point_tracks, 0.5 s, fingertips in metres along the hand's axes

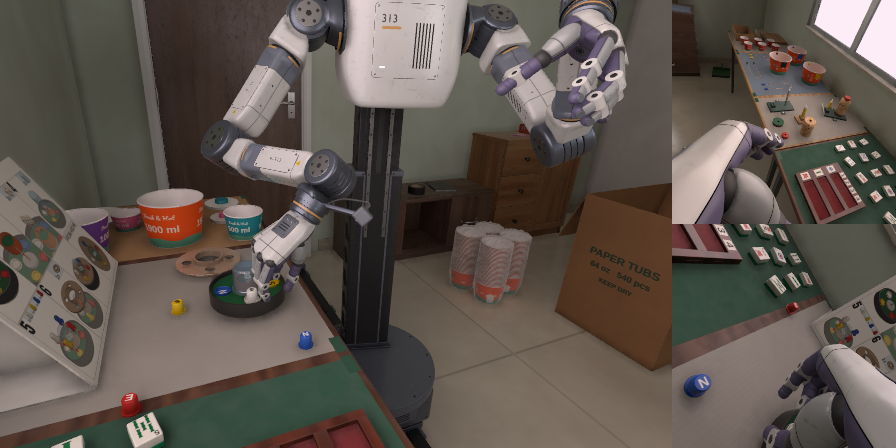R -103 116 686, -16 86 48, -70 24 -67, 18, tips 15 24 124, 16 70 125, 7 44 73, -10 41 65, -21 39 59. L 241 -157 463, -73 68 5, -32 -40 86, 96, tips 15 12 123, 21 -106 124, 4 -106 125, -13 -107 122, -28 -104 102. Base. Camera 1200, 3 -93 -36
0: (283.0, 230.8, 0.629)
1: (285.2, 285.1, 0.699)
2: (267.8, 292.8, 0.674)
3 thumb: (0.015, 0.024, 0.124)
4 index: (0.016, 0.070, 0.125)
5 middle: (0.007, 0.044, 0.073)
6 ring: (-0.010, 0.041, 0.065)
7 little: (-0.021, 0.039, 0.059)
10: (615.4, 19.9, 0.457)
11: (504.3, 86.4, 0.513)
12: (579.6, 97.6, 0.413)
13 thumb: (0.015, 0.012, 0.123)
14 index: (0.021, -0.106, 0.124)
15 middle: (0.004, -0.106, 0.125)
16 ring: (-0.013, -0.107, 0.122)
17 little: (-0.028, -0.104, 0.102)
base: (0.000, 0.000, 0.000)

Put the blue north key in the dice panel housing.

0: (315.7, 255.9, 0.594)
1: (315.1, 311.1, 0.663)
2: (297.5, 319.5, 0.639)
3 thumb: (0.015, 0.023, 0.124)
5 middle: (0.007, 0.043, 0.074)
10: (615.3, 19.8, 0.457)
11: (504.2, 86.3, 0.513)
12: (579.5, 97.6, 0.413)
